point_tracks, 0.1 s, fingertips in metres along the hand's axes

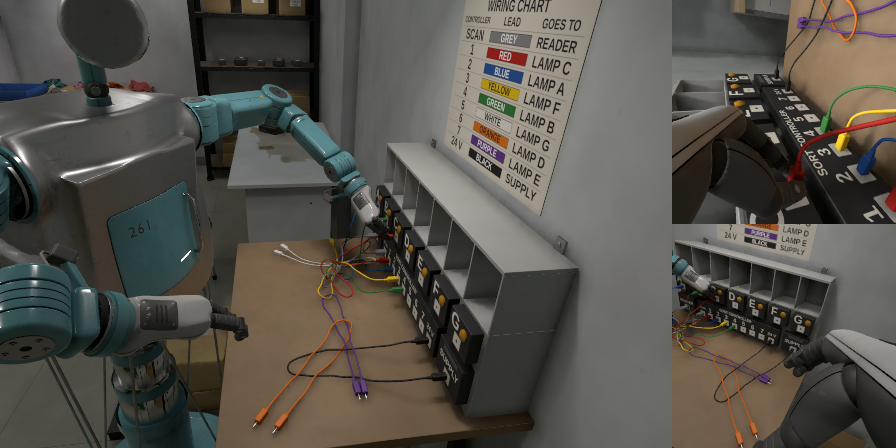R -192 151 561, -9 52 85, 97 -16 19, 96, tips 15 -12 123, 21 106 124, 4 106 125. L 136 29 1113, 64 64 43, -13 -46 88, 1, tips 17 -36 123, 16 -57 125, 6 -45 63. Base. Camera 692, 3 -89 -46
0: (170.0, 303.5, 0.459)
1: (147.1, 343.9, 0.550)
2: (236.1, 326.1, 0.572)
3 thumb: (0.015, -0.012, 0.123)
4 index: (0.021, 0.106, 0.124)
5 middle: (0.004, 0.106, 0.125)
10: (358.3, 204.1, 1.062)
11: (384.9, 231.8, 1.122)
12: (386.7, 235.5, 1.104)
13 thumb: (0.017, -0.036, 0.123)
14 index: (0.016, -0.057, 0.125)
15 middle: (0.006, -0.045, 0.063)
base: (0.000, 0.000, 0.000)

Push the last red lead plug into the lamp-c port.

0: (170.4, 303.4, 0.459)
1: (147.4, 343.8, 0.550)
2: (236.3, 326.1, 0.572)
10: (361.4, 203.7, 1.065)
11: (387.9, 231.5, 1.125)
12: (389.7, 235.1, 1.107)
13 thumb: (0.021, -0.067, 0.108)
14 index: (0.022, -0.026, 0.108)
